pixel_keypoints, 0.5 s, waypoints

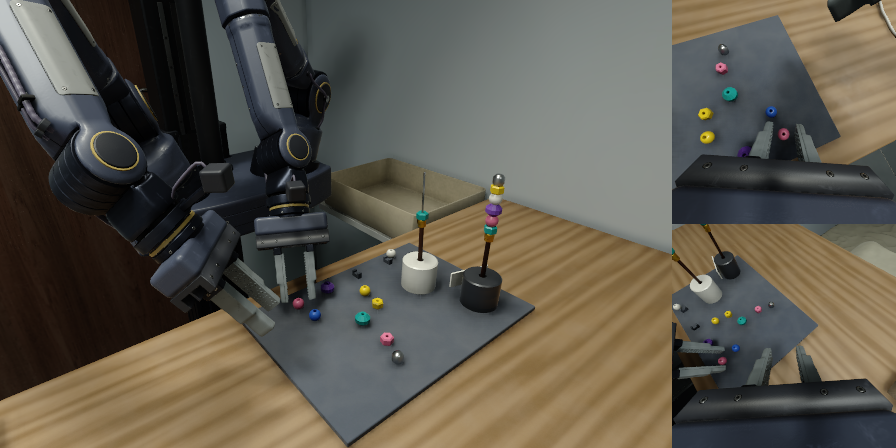R -82 100 468, 66 68 33, -1 44 -90, 34. L -59 107 632, 11 99 -11, -98 9 -15, 31. Base. Camera 1189, -2 -90 -44

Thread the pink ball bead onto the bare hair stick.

R347525500 L455499508451613510472610505 B500500500
